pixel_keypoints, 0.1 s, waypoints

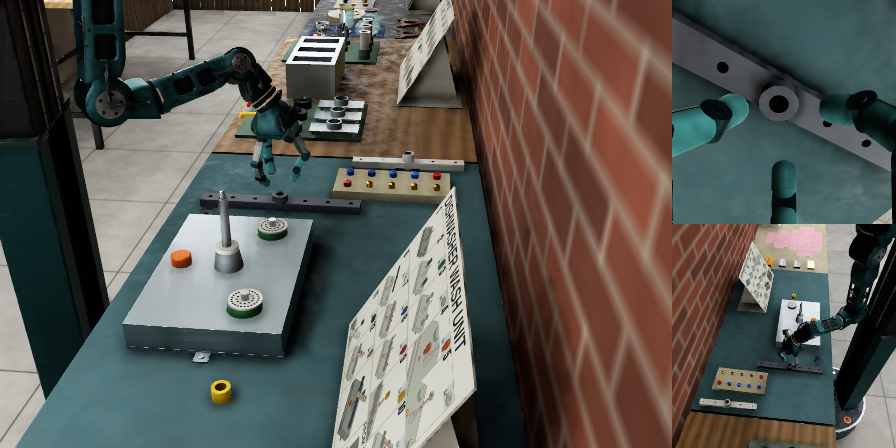R -126 -106 1466, 0 87 49, -99 -5 9, 54, tips 0 -35 152, 31 18 152, -31 18 152. Base. Camera 1504, 0 -87 -49

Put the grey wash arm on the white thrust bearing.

R439350503457431503426428503t500502500i498499500m502499500 B500500500
